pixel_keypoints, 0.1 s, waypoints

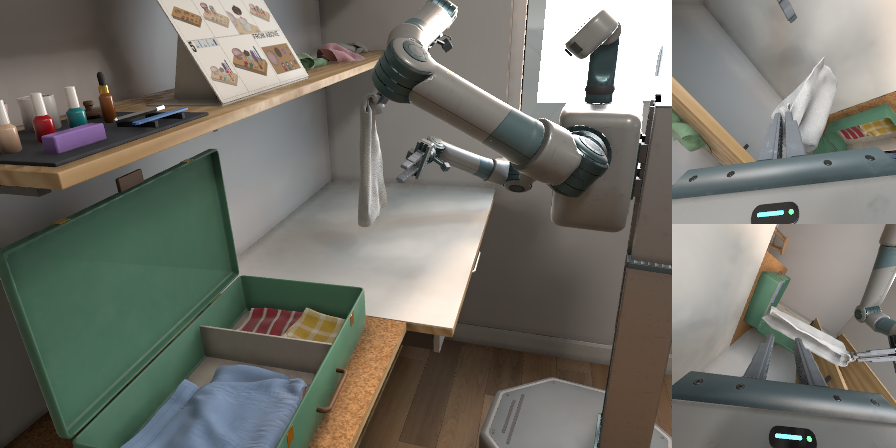R 217 -167 1678, -51 41 -75, 23 -78 -58, 36. L 127 -346 1416, -48 65 59, 45 76 -47, 6. Base. Camera 738, -7 -92 -38

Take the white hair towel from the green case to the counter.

R579406504562434504568414503 L571255506548313508545305505 B500500500
